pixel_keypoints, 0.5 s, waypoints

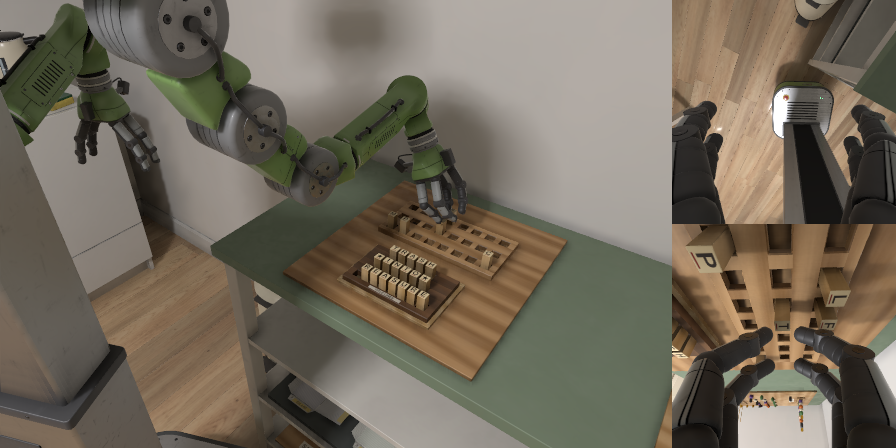R 240 -24 1033, 39 89 25, 63 -46 63, 20, tips 19 -18 147, 18 18 146, -18 18 147, -18 -18 146. L -453 -138 1013, 2 81 58, 97 13 -20, 126, tips 18 74 147, 18 -74 147, -18 -74 147, -18 74 147. Base. Camera 665, -2 -81 -58

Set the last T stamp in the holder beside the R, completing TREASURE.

R591414508605498507615484510t500499500i500500500m500500500r500500500 L265318499314405499253395499 B500500500
